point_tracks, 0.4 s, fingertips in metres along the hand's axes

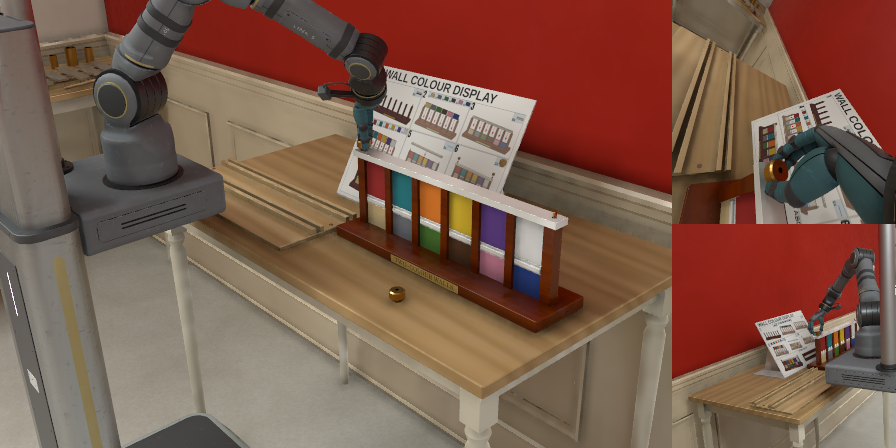R 56 -157 1550, 4 91 40, 9 -41 91, 18, tips 11 23 104, 21 54 106, 6 53 105. Base. Camera 1461, -5 -91 -41
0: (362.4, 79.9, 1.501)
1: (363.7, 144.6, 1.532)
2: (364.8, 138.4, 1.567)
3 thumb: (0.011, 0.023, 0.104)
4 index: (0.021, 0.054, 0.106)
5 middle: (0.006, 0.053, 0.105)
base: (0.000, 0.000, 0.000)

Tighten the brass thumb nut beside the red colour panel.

0: (361.8, 79.6, 1.500)
1: (359.0, 142.4, 1.543)
2: (368.5, 140.0, 1.555)
3 thumb: (0.017, 0.054, 0.089)
4 index: (0.018, 0.036, 0.099)
5 middle: (0.005, 0.040, 0.098)
